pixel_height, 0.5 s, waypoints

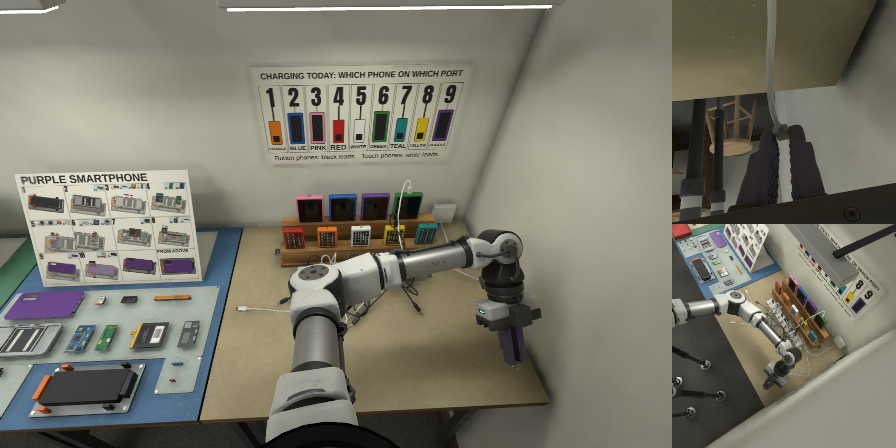R 354 632 276, 17 75 -63, 96 0 27, 11. Base. Head -3 44. Camera 724, 0 69 72, 100 0 0

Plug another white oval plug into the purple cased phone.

R475272217555509513489 B500500500
